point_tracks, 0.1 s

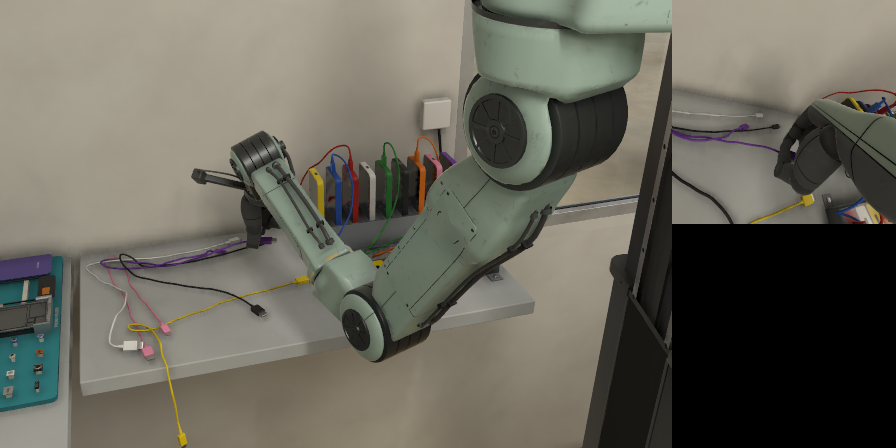R -145 35 1430, -12 86 49, 20 -47 86, 0, tips 23 48 129, 25 61 131, 8 54 76, -14 52 67. Camera 1612, -1 -88 -47
0: (261.2, 184.3, 1.371)
1: (254.8, 244.6, 1.422)
2: (257.9, 239.3, 1.439)
3: (0.023, 0.048, 0.129)
4: (0.025, 0.061, 0.131)
5: (0.008, 0.054, 0.076)
6: (-0.014, 0.052, 0.067)

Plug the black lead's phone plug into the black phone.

0: (258.2, 191.6, 1.349)
1: (251.9, 251.8, 1.402)
2: (257.3, 246.8, 1.418)
3: (0.028, 0.078, 0.107)
4: (0.032, 0.034, 0.107)
